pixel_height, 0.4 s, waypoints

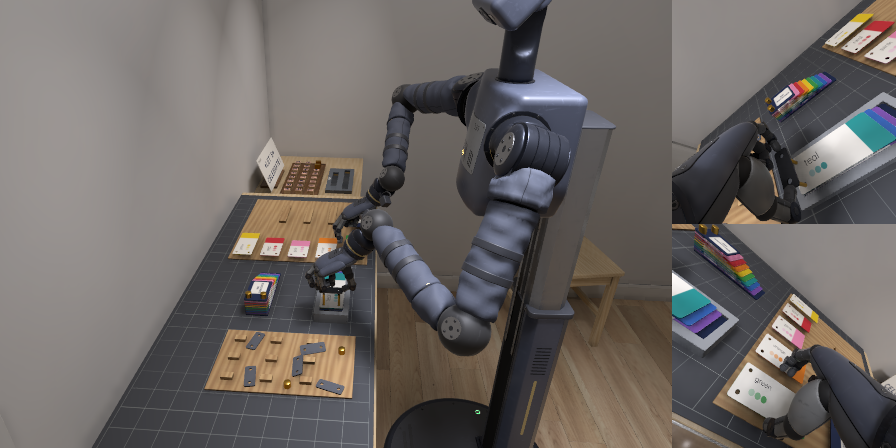R 58 744 1308, 0 100 0, -100 0 8, 67, tips 15 6 125, 24 88 125, 7 88 125, -10 40 66, -21 39 59. L -9 713 995, 0 100 0, 100 0 -8, 33, tips 15 -14 109, 15 -79 110, 6 -44 68, -10 -41 61, -21 -40 55. Base. Camera 802, 0 47 88, 100 0 0

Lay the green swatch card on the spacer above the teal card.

R353238057500500500501t500500500i500500500m500500500r500500500l501501500 L330290088500499500485t500496500i500503499m500500500r500500500l500501500 B500500500
